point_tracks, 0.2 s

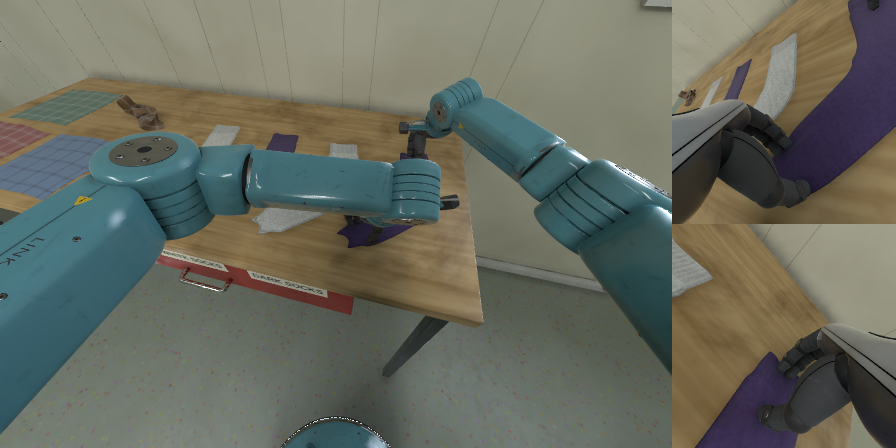R 214 -179 665, 0 64 77, 7 -76 64, 45, tips 15 18 124, 21 76 125, 4 79 125. L 56 13 504, 0 64 77, 45 68 -57, 45, tips 16 -18 124, 21 -77 125, 4 -79 125. Base. Head 0 50. Camera 1209, 0 -64 -77
0: (425.0, 115.1, 0.573)
1: (414.1, 165.2, 0.645)
2: (411.0, 151.3, 0.686)
3: (0.015, 0.018, 0.124)
4: (0.021, 0.076, 0.125)
5: (0.004, 0.079, 0.125)
10: (367.8, 185.4, 0.412)
11: (370.1, 240.3, 0.486)
12: (354.1, 218.6, 0.523)
13: (0.016, -0.018, 0.124)
14: (0.021, -0.077, 0.125)
15: (0.004, -0.079, 0.125)
base: (0.000, 0.000, 0.000)
head: (0.002, 0.872)

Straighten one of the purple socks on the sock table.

0: (425.0, 115.5, 0.574)
1: (413.0, 160.4, 0.660)
2: (412.1, 156.1, 0.672)
3: (0.018, 0.050, 0.115)
4: (0.021, 0.056, 0.121)
5: (0.004, 0.066, 0.123)
10: (367.6, 186.0, 0.413)
11: (364.4, 233.3, 0.499)
12: (359.4, 226.5, 0.511)
13: (0.018, -0.050, 0.115)
14: (0.021, -0.056, 0.121)
15: (0.004, -0.066, 0.122)
